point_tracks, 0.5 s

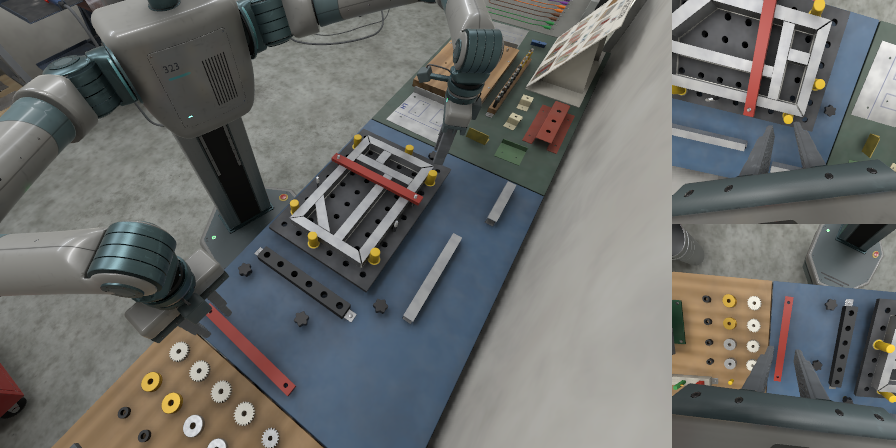R -222 174 576, 1 52 85, 63 -66 40, 38. L 262 -179 800, 1 53 85, 23 -82 52, 37. Base. Camera 755, -2 -53 -85
0: (185.4, 297.5, 0.474)
1: (200.1, 331.4, 0.565)
2: (225.1, 306.5, 0.588)
10: (453.3, 112.8, 0.698)
11: (439.4, 144.3, 0.815)
12: (438.0, 160.2, 0.785)
base: (0.000, 0.000, 0.000)

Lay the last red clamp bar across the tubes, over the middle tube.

0: (210.4, 318.0, 0.524)
1: (220.6, 346.7, 0.614)
2: (243.0, 323.2, 0.637)
10: (466.5, 112.3, 0.697)
11: (450.2, 143.7, 0.814)
12: (451.0, 159.9, 0.784)
